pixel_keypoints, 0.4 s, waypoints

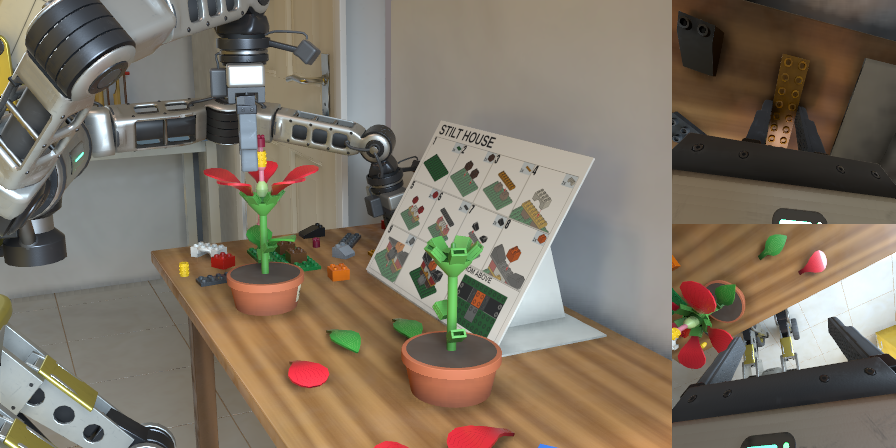R -117 -94 1126, 2 97 26, 13 25 -96, 110. L 124 42 1638, 22 92 33, 36 23 -91, 31. Base. Camera 475, -2 -97 -26

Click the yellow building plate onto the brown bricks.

L539375480553465492547462475
